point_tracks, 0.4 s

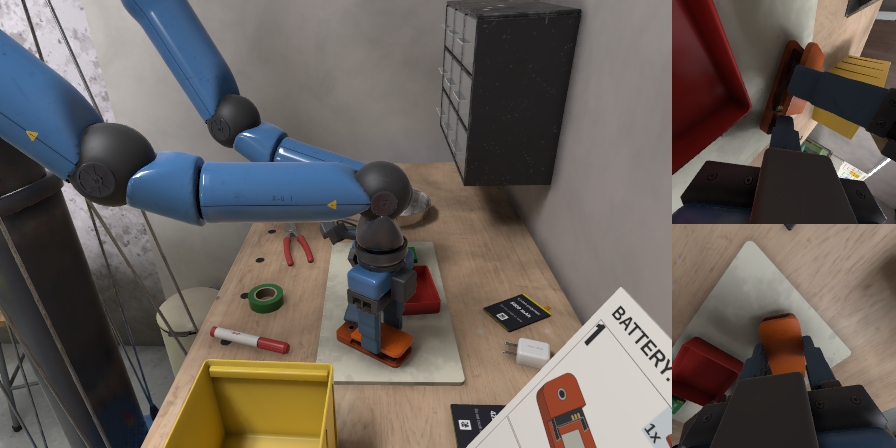R 68 157 680, 6 88 47, -61 40 -68, 48. L 30 144 726, -30 88 -37, -26 -45 -85, 0. Base. Camera 507, -5 -88 -47
0: (380.2, 260.9, 0.624)
1: (393.5, 317.7, 0.703)
2: (368.0, 343.7, 0.657)
10: (374.3, 246.0, 0.771)
11: (352.6, 313.1, 0.718)
12: (355.5, 316.7, 0.735)
base: (0.000, 0.000, 0.000)

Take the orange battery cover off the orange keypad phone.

0: (384.1, 254.8, 0.617)
1: (395.1, 314.5, 0.693)
2: (373.2, 336.7, 0.653)
10: (374.2, 235.9, 0.760)
11: (352.0, 303.9, 0.709)
12: (354.8, 307.5, 0.726)
